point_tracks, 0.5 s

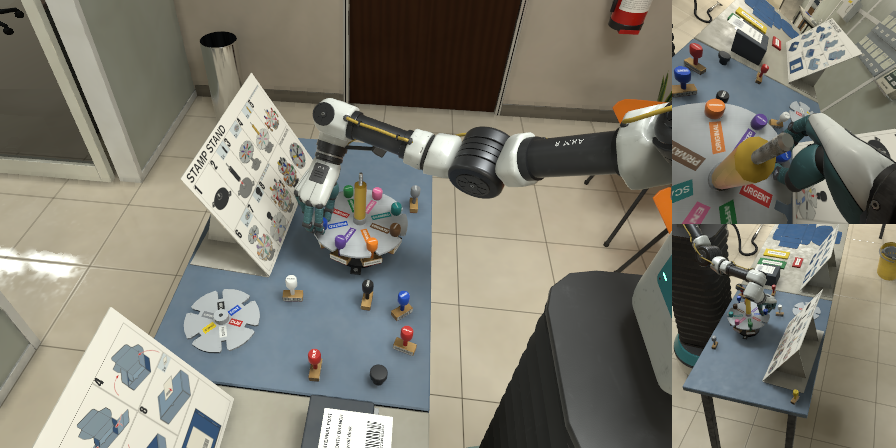R -29 -4 1095, 0 72 69, -49 61 -63, 24, tips 15 28 123, 24 67 125, 6 67 124, -10 43 56, -22 42 51. Base. Camera 888, -1 -71 -71
0: (320.5, 178.0, 1.013)
1: (326.8, 215.3, 1.109)
2: (316.7, 227.5, 1.082)
3: (0.015, 0.028, 0.123)
4: (0.024, 0.067, 0.125)
5: (0.006, 0.067, 0.124)
6: (-0.010, 0.043, 0.056)
7: (-0.022, 0.042, 0.051)
base: (0.000, 0.000, 0.000)

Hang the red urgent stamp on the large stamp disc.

0: (327.6, 171.5, 0.966)
1: (334.7, 208.2, 1.068)
2: (322.5, 224.5, 1.034)
3: (0.015, 0.022, 0.124)
4: (0.024, 0.071, 0.125)
5: (0.006, 0.071, 0.125)
6: (-0.010, 0.041, 0.064)
7: (-0.022, 0.039, 0.055)
